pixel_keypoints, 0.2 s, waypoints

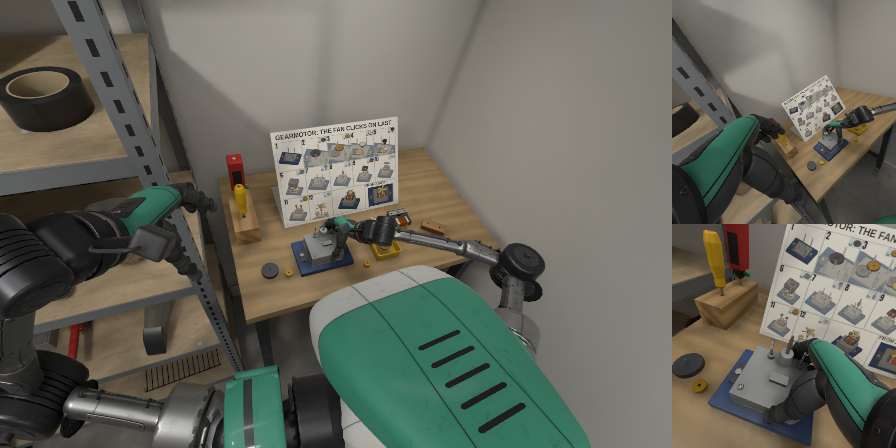R -23 60 973, -50 63 59, -32 -77 55, 82, tips 14 -1 125, 21 95 125, 4 96 126, -12 97 122, -27 93 108. L -192 20 463, 23 43 87, 1 90 -44, 90, tips 15 6 124, 21 -99 125, 4 -100 125, -12 -100 122, -28 -100 105. Base. Camera 850, 11 -62 -77

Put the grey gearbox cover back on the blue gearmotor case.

R512491498496547503487512495t503553493i499465498m501483500r500490500l500503499 L302457501358579499372469503t500499500m500500500r500500500l500500500 B500500500
